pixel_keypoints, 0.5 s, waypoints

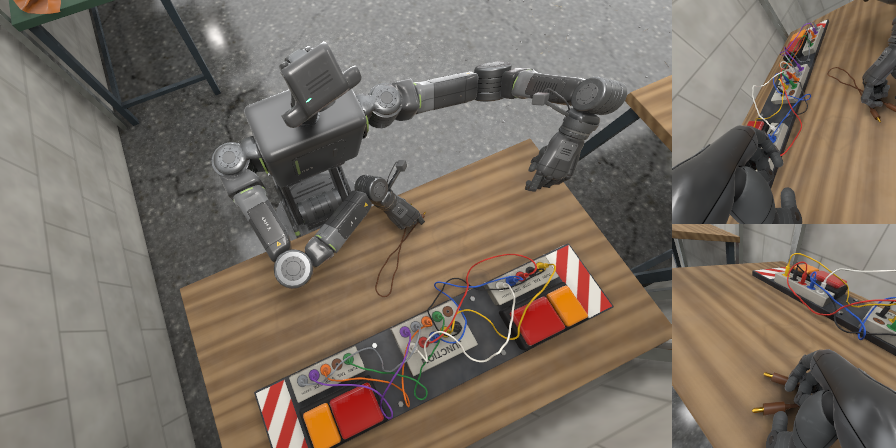R 241 -37 997, 31 2 95, 71 66 -25, 15, tips 17 26 106, 17 68 107, 6 44 74, -10 41 66, -21 40 59. L 505 -120 799, 3 31 95, 37 -89 28, 15, tips 17 -25 106, 17 -68 108, 6 -43 75, -10 -40 66, -21 -39 60. Base. Camera 1781, -4 -31 -95

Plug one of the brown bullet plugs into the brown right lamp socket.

R567483520566479518575494516t500500500i499500500m500500499r500500500l500500499 L720394500692420501689441499t500499500i500500500m500500500r500500500l500501500 B500500500
